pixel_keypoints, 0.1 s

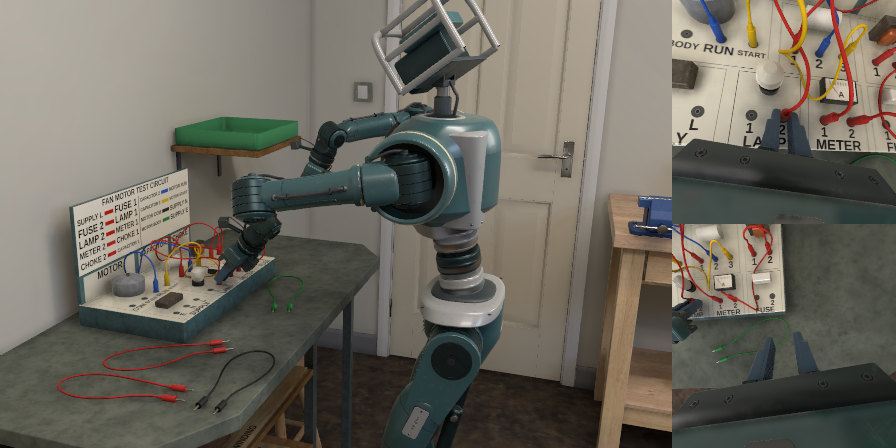R -99 -64 1985, -43 85 32, 19 -26 95, 26. L -293 136 1820, -59 64 49, 45 -23 86, 11. Base. Camera 701, 1 -96 -27

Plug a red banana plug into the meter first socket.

R481409501461467500465462500 L410541502388583499383587505 B500500500
